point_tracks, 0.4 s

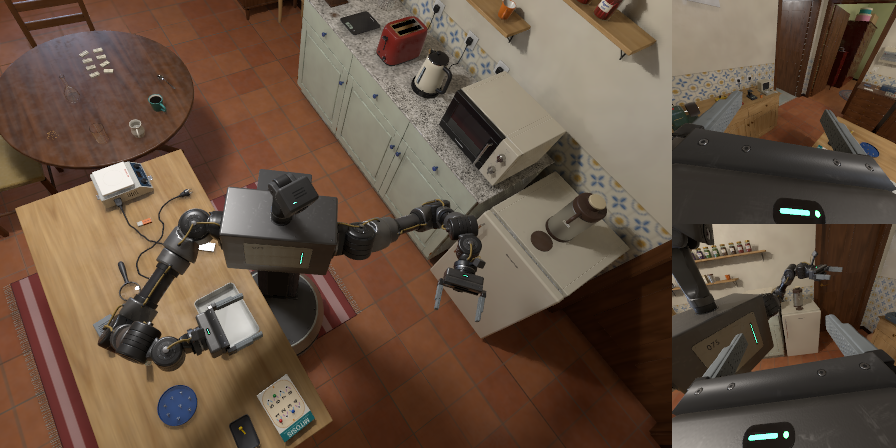R -232 244 1072, 84 -35 41, 52 74 -43, 110. L 357 257 1192, -30 86 -42, -96 -27 12, 110. Base. Camera 1748, 15 -46 -87
0: (203.0, 336.4, 1.024)
1: (237.1, 295.2, 1.100)
2: (257.9, 336.4, 1.045)
10: (463.0, 273.4, 1.242)
11: (434.6, 304.0, 1.200)
12: (478.5, 317.1, 1.184)
base: (0.000, 0.000, 0.000)

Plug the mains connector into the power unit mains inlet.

0: (202.4, 336.2, 1.023)
1: (236.5, 295.0, 1.100)
2: (257.3, 336.3, 1.044)
10: (462.6, 273.8, 1.242)
11: (434.2, 304.4, 1.199)
12: (478.1, 317.5, 1.183)
base: (0.000, 0.000, -0.103)
